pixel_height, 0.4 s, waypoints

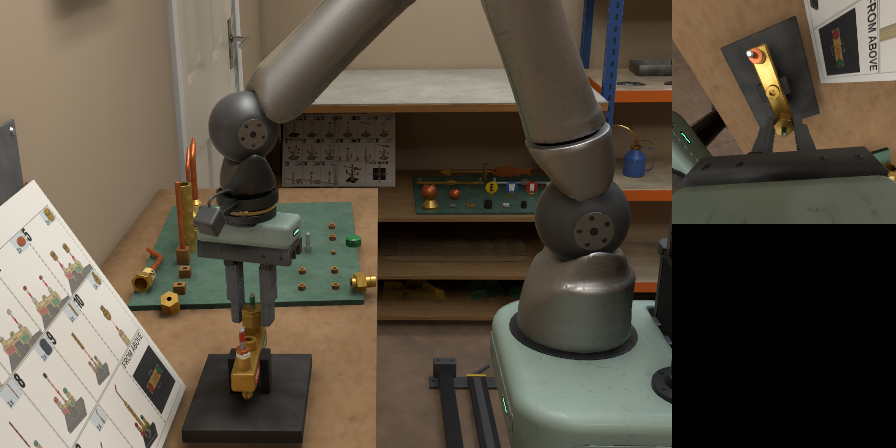R -105 453 935, -1 100 0, -96 -1 28, 26. Base. Camera 549, -1 35 94, 100 2 0

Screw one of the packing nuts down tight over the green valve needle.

R252311096500607500475
